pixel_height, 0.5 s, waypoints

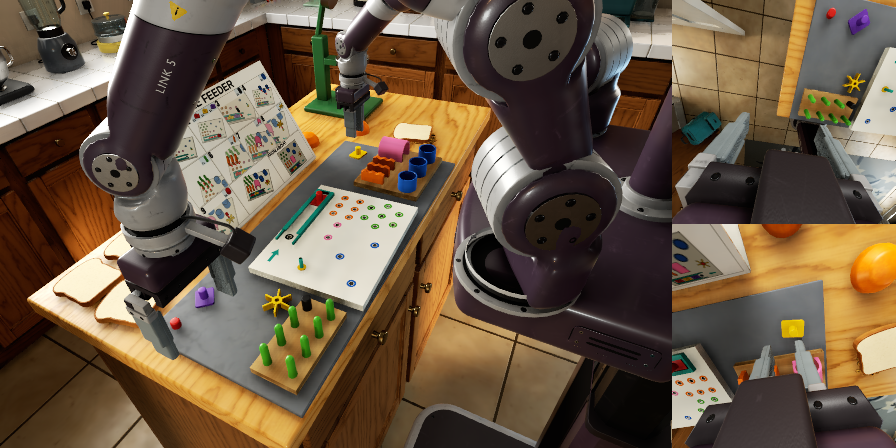R 19 542 1068, 0 100 -2, 49 1 87, 31. L -192 404 336, 0 100 0, 48 0 88, 94. Base. Camera 640, -4 63 77, 100 6 0

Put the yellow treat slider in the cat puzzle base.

R356139058501500500500 L196313235500500500500 B500500500
